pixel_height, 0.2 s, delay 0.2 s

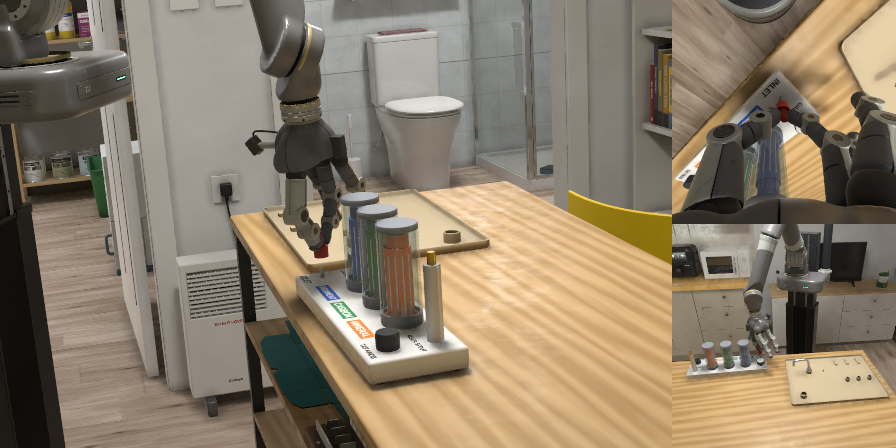R -57 431 1632, 7 100 6, 52 -9 85, 5, tips 0 -16 175, 30 95 176, 0 13 178, -30 107 171. Base. Camera 534, -2 25 97, 100 7 0

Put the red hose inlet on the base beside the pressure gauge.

R318239091500500500495t500512495i500500500m500480491r500501500 B500500500
